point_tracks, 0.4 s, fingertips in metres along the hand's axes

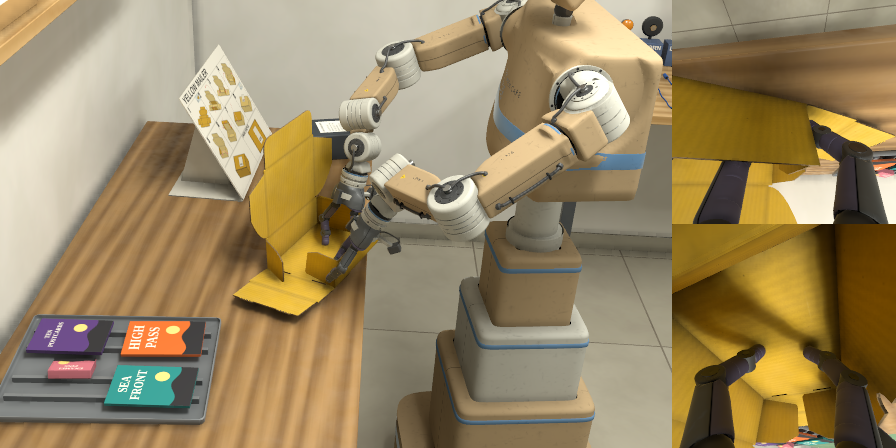R -3 48 2017, -26 93 27, 67 38 -64, 44, tips 0 -30 146, 0 30 147. L -6 95 1900, -55 69 47, -12 49 -86, 9, tips 0 30 146, 0 5 136. Base. Camera 1048, 3 -87 -49
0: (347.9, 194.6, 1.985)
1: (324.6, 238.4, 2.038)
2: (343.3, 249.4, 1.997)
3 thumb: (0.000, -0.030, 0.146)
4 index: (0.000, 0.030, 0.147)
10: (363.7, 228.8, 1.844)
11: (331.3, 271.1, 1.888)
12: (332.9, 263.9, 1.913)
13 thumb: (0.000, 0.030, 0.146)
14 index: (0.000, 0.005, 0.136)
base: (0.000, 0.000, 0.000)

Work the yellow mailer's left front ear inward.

0: (347.8, 198.4, 1.992)
1: (327.7, 243.4, 2.040)
2: (340.1, 251.0, 2.013)
3 thumb: (0.000, -0.027, 0.147)
4 index: (0.000, 0.018, 0.146)
10: (364.6, 230.0, 1.844)
11: (331.8, 272.9, 1.885)
12: (333.9, 264.2, 1.915)
13 thumb: (0.000, 0.024, 0.145)
14 index: (0.000, 0.000, 0.143)
